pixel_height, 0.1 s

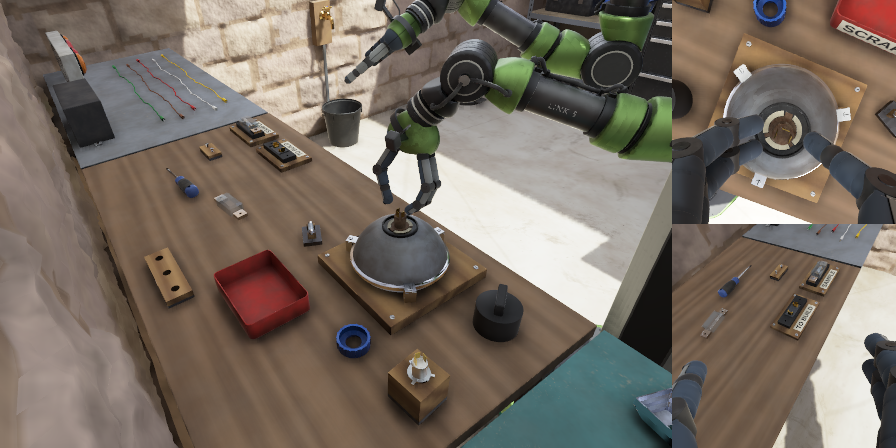R 40 306 1003, -70 65 30, 39 0 92, 126, tips 0 -75 146, 12 74 147, -12 74 147. L 85 426 638, -18 96 -22, -77 0 63, 33, tips 0 25 145, 12 -25 146, -12 -25 147. Camera 589, -4 59 80, 100 7 0

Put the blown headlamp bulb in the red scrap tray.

R362066283 L400203155517500486488t500489497i500508498m500508498
